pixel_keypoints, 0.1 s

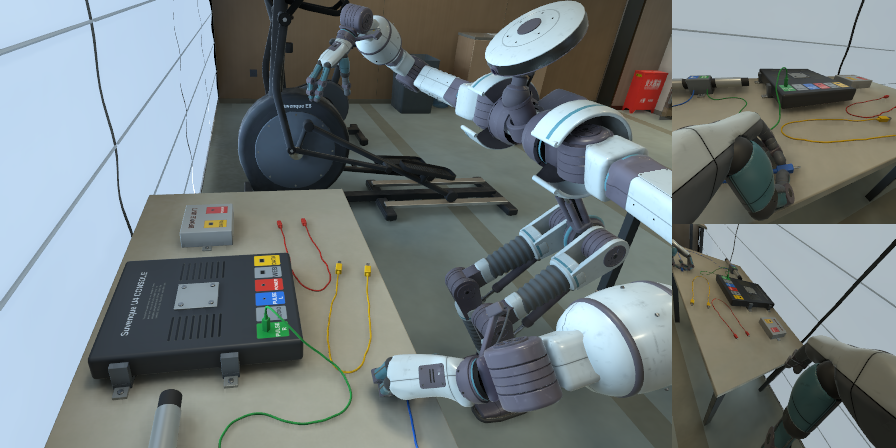R -14 -431 1506, -5 88 48, -73 30 -61, 119, tips 21 -14 152, 30 130 154, 6 130 154. L 120 281 817, -7 44 89, 100 0 8, 0, tips 24 -42 134, 27 -71 136, 9 -54 92. Base. Camera 635, 5 -88 -48

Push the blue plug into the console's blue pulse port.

Rt500500500i500500500m500500500 L581717500570732500561732500t501497497i501505497m500500499 B500500500
